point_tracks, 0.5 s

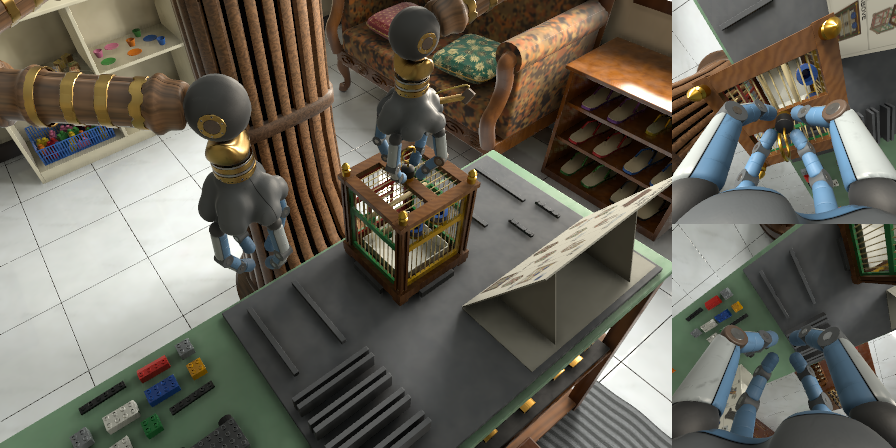R -127 47 834, 7 67 73, 77 43 -47, 31, tips 0 -25 179, 24 0 179, 0 25 179, -25 0 178. L 145 -115 1019, 7 68 73, 84 35 -41, 35, tips 0 28 179, 28 0 179, 0 -27 179, -27 0 179. Base. Camera 973, -7 -68 -73
0: (243.5, 199.7, 0.746)
1: (247.7, 244.3, 0.846)
2: (269.3, 258.4, 0.822)
3: (0.000, -0.025, 0.179)
4: (0.024, 0.000, 0.179)
5: (0.000, 0.025, 0.179)
6: (-0.025, 0.000, 0.178)
10: (409.3, 116.5, 0.931)
11: (419.5, 170.2, 1.008)
12: (394.8, 161.7, 1.030)
13: (0.000, 0.028, 0.179)
14: (0.028, 0.000, 0.179)
15: (0.000, -0.027, 0.179)
16: (-0.027, 0.000, 0.179)
base: (0.000, 0.000, 0.000)

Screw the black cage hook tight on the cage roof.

0: (243.6, 199.5, 0.746)
1: (247.8, 244.2, 0.846)
2: (269.3, 258.2, 0.822)
3: (0.000, -0.026, 0.179)
5: (0.000, 0.026, 0.178)
10: (408.6, 116.5, 0.932)
11: (418.8, 161.8, 1.025)
12: (394.5, 170.4, 1.013)
14: (0.028, 0.000, 0.178)
15: (0.000, -0.028, 0.179)
16: (-0.028, 0.000, 0.179)
